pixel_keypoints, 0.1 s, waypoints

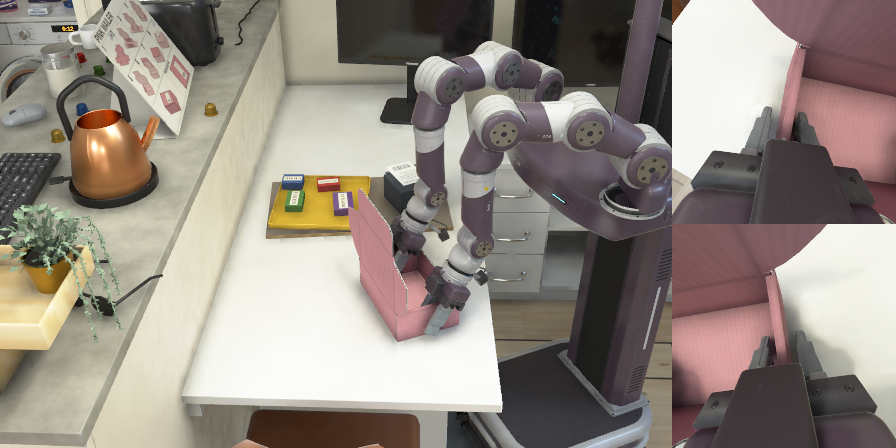R 127 109 1863, -42 83 36, -35 -52 78, 35. L 202 220 1691, -42 83 36, -35 -51 79, 35. Base. Camera 1164, -5 -83 -56

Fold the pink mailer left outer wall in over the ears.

R573495494556566492545545496 L616565490584620490595643490 B500499501
